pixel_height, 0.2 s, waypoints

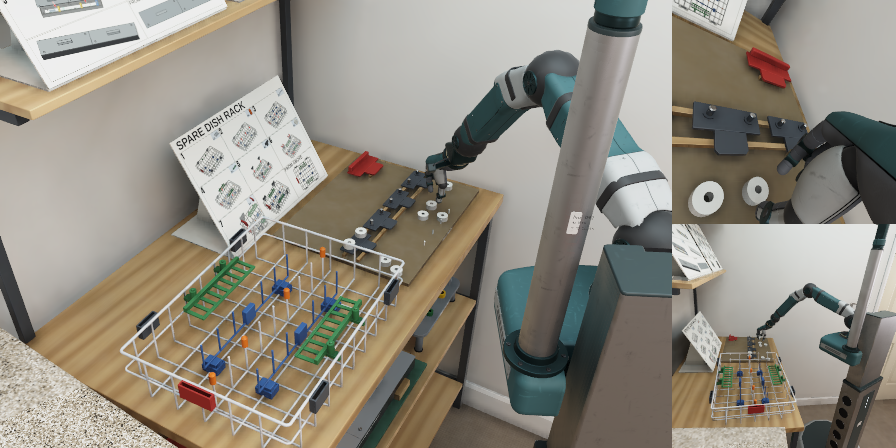R 250 941 1441, 0 100 0, -29 0 96, 20, tips 15 22 124, 15 72 125, 7 43 74. Base. Camera 998, 0 58 81, 100 0 0

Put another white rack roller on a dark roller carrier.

R432195046500500500499t500500500i500499500m500500500 B500500500
